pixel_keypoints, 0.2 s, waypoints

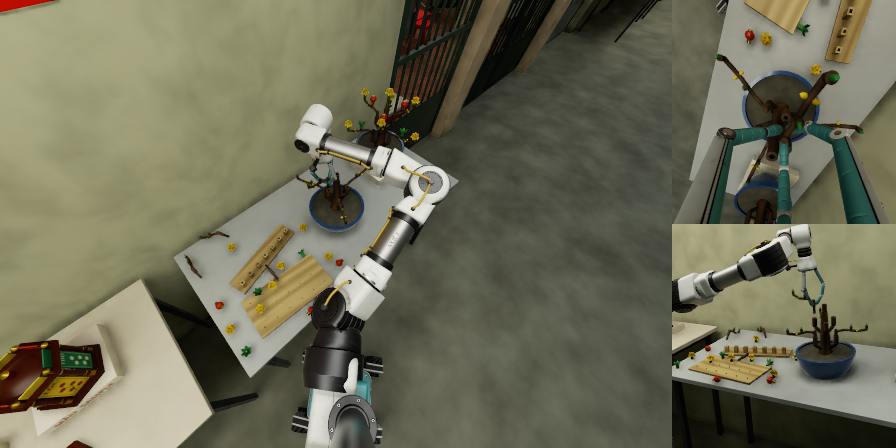R -33 -175 982, 8 44 90, -63 -68 39, 9, tips 0 -9 199, 9 5 199, -13 8 198. Base. Head -83 58. Camera 1055, 0 -53 -85

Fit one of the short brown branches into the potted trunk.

R487406517492439514490436510t500508497i488493495m511494496 B500500500 E500500
